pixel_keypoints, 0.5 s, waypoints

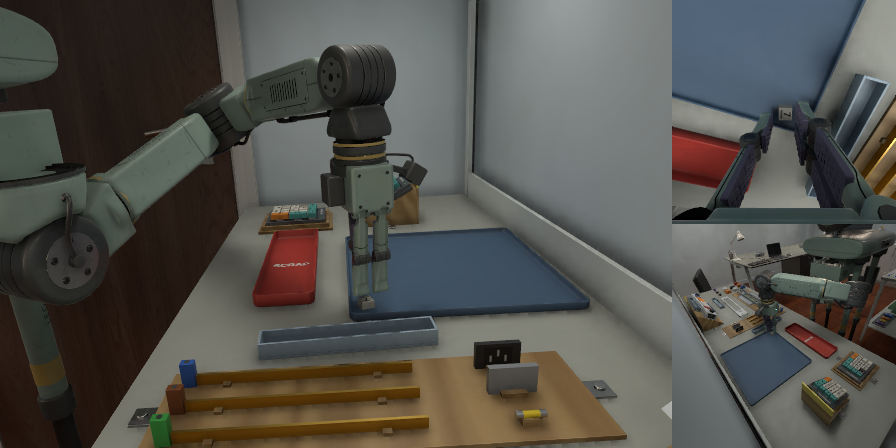R 37 65 610, 6 96 29, 30 26 -92, 25. Base. Camera 288, -6 -96 -29

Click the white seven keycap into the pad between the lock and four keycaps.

R524462508522586507534606508 B500500500
